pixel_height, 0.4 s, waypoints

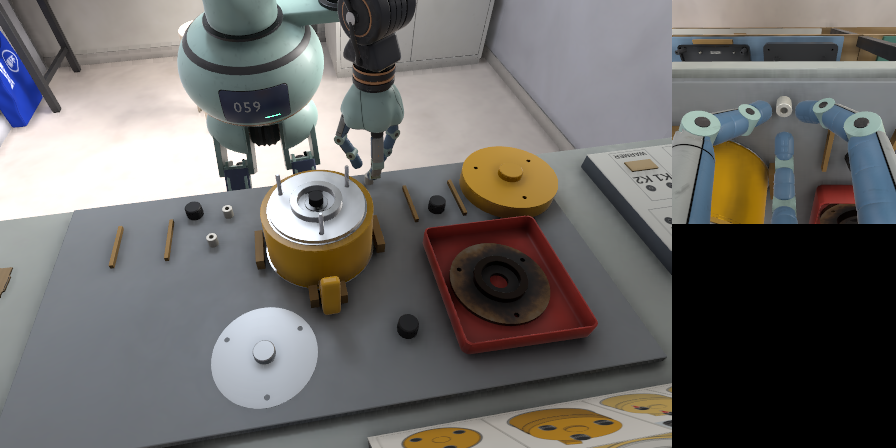R 45 464 552, 0 100 -1, 93 0 -36, 25, tips 0 -21 147, 17 10 146, -18 11 147. Base. Camera 518, -2 74 67, 100 2 0

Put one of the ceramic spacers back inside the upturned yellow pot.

R368173030500500500499t500501500i499500500m500499500 B500500500
